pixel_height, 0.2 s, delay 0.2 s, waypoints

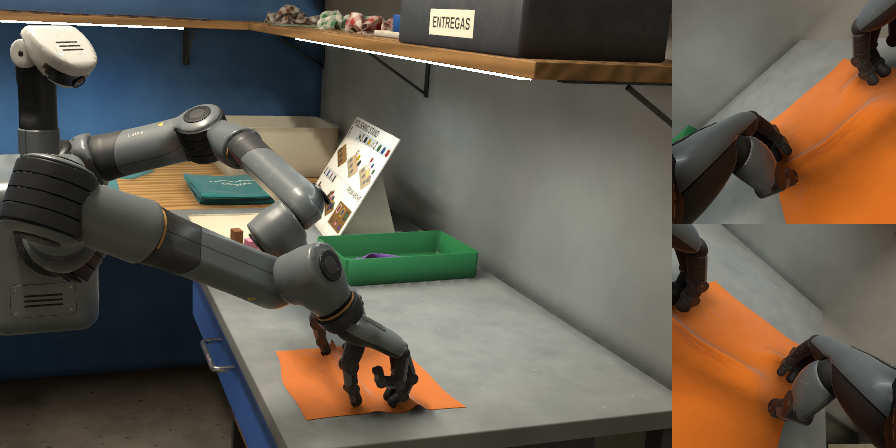R 80 532 1134, 1 100 0, 97 -1 25, 35, tips 17 20 124, 26 71 125, 6 71 125, -13 40 66. L 27 533 1314, 1 100 -1, -97 1 -25, 22, tips 17 -28 123, 25 -66 124, 6 -66 124, -13 -41 64. Base. Camera 549, 1 24 97, 100 -5 0

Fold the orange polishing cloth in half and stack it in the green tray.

R373396014500500500499t499500500i500500500m500500500r500500500 L337346016501500499511t500506500i500495500m500496500r500500502 B500500500
